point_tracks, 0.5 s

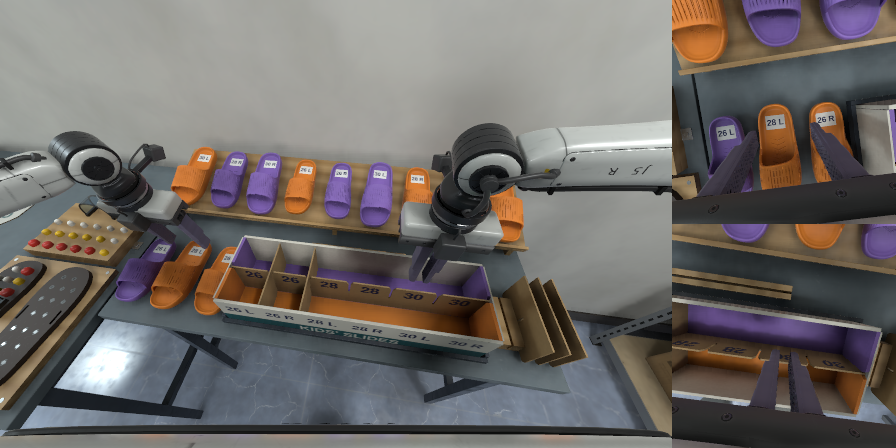R 159 95 468, -1 63 77, 99 12 -9, 14. L -348 37 575, 3 50 86, 99 11 -10, 77. Base. Head 0 50. Camera 551, 0 -64 -77
0: (440.2, 235.4, 0.375)
1: (409.9, 271.8, 0.470)
2: (428.0, 274.2, 0.467)
10: (151.3, 210.8, 0.471)
11: (205.3, 241.4, 0.570)
12: (166.8, 236.4, 0.579)
base: (0.000, 0.000, 0.000)
head: (0.001, 0.873)

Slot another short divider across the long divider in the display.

0: (528.5, 246.0, 0.363)
1: (479.8, 281.7, 0.457)
2: (499.1, 284.2, 0.454)
10: (151.2, 210.6, 0.471)
11: (205.2, 241.3, 0.570)
12: (166.7, 236.3, 0.579)
head: (0.002, 0.873)
